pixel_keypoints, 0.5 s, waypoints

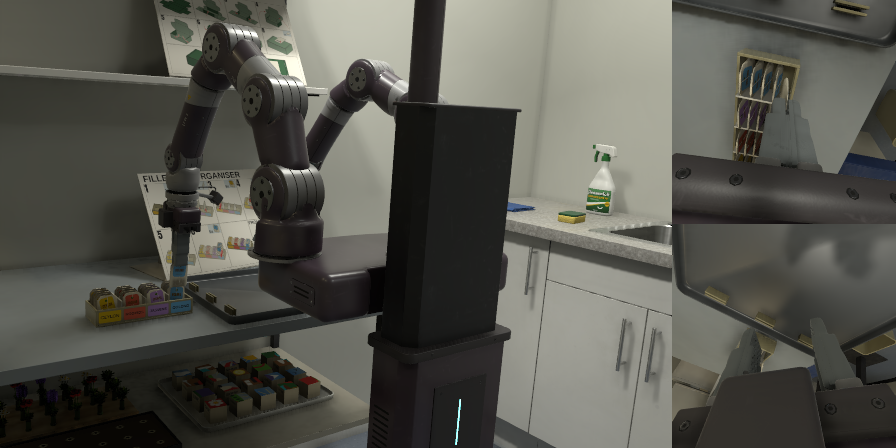R -166 45 1589, -43 90 -8, 89 41 -21, 50. L -340 78 1412, -9 97 24, 58 24 -78, 1. Base. Camera 475, 5 -98 -18

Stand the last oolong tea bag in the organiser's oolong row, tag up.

R453461500419517500444535500 L345509506345590507342587504 B500500500
